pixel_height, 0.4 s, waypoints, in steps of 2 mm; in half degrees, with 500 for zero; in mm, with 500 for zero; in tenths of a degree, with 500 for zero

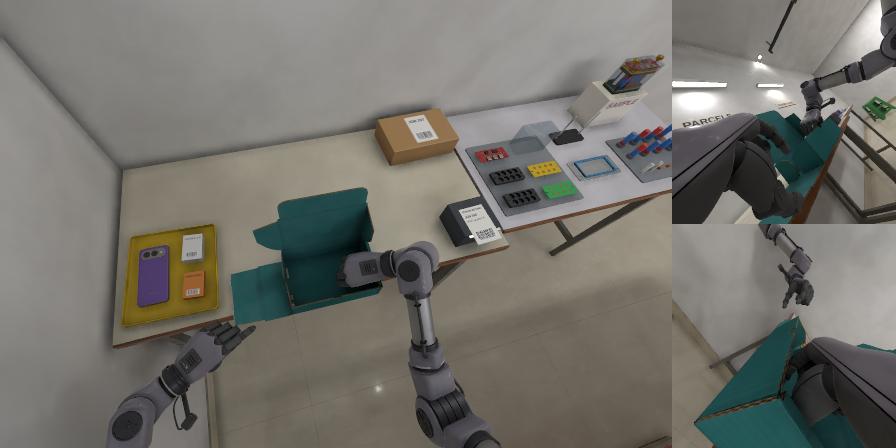R 71 793 275, -31 90 31, -92 -20 -34, 10, tips 15 29 124, 22 64 126, 5 44 74, -11 40 66, -27 38 59. L -178 759 117, 52 62 59, -50 78 -38, 34, tips 15 -13 124, 23 -80 126, 5 -44 74, -11 -40 66, -27 -38 60. Base. Camera 1634, 5 88 48, 100 -5 0

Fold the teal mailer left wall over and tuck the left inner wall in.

R346279413497500500517t509483502i500501500m500500500r500500500l500500500 L231344411514489484501t500500500m500500500r500500500l500500499 B500500500
